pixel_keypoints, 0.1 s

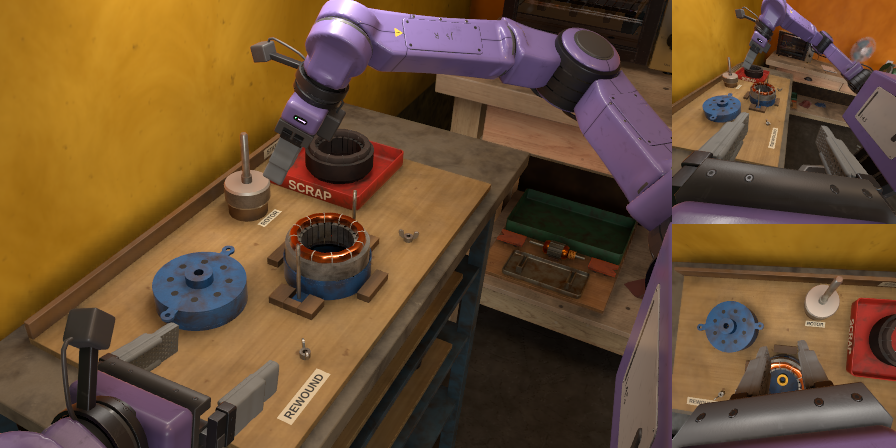R -76 -83 997, -41 68 61, 25 -56 79, 39. L -105 119 622, 44 -27 86, 89 25 -38, 94. Camera 682, 2 -81 -58

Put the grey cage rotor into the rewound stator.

R452268539413380541429352538 L282809500
